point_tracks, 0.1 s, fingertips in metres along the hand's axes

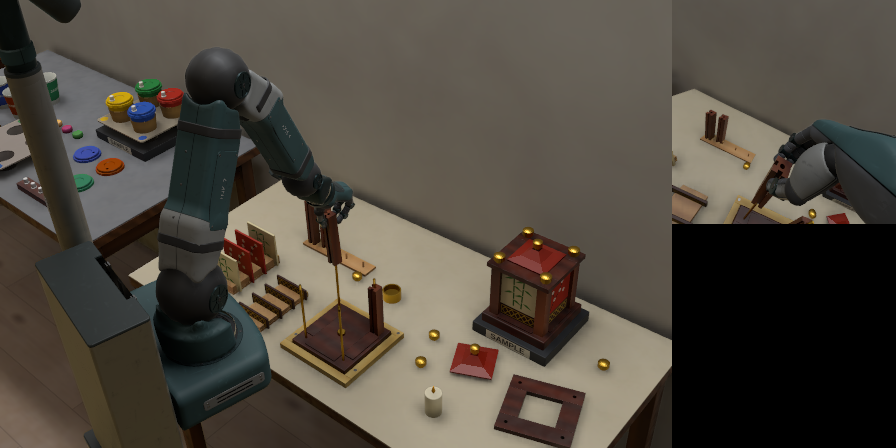R -13 -10 1837, -12 66 74, 76 -42 50, 20, tips 15 30 124, 24 65 125, 6 65 125. Base. Camera 1361, -7 -81 -59
0: (335.5, 179.7, 1.748)
1: (321.8, 222.5, 1.827)
2: (336.0, 214.7, 1.847)
3 thumb: (0.015, 0.030, 0.124)
4 index: (0.024, 0.065, 0.125)
5 middle: (0.006, 0.065, 0.125)
base: (0.000, 0.000, 0.000)

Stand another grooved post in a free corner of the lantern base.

0: (335.6, 183.2, 1.753)
1: (322.6, 225.3, 1.833)
2: (335.4, 218.3, 1.851)
3 thumb: (0.015, 0.033, 0.124)
4 index: (0.024, 0.064, 0.125)
5 middle: (0.006, 0.064, 0.125)
